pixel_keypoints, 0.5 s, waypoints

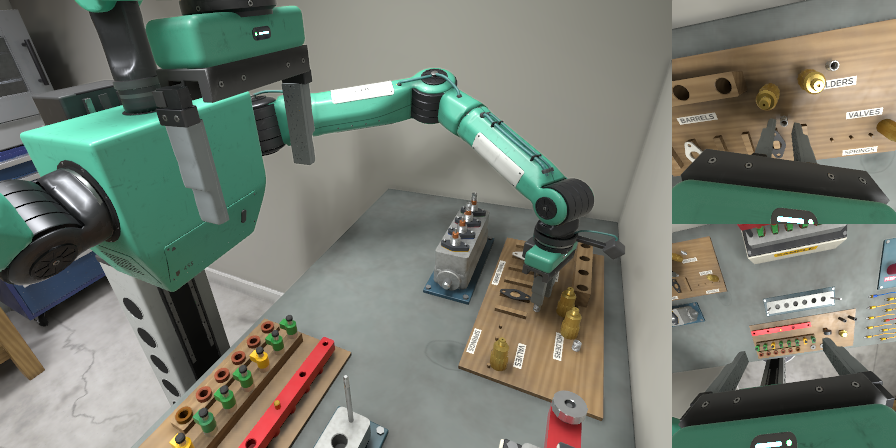R -61 -42 320, 9 86 50, -49 48 -73, 110. L 413 141 760, 9 86 50, -76 38 -52, 24. Base. Camera 592, -9 -86 -50

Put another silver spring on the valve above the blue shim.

R395185501 L711548521 B500500500
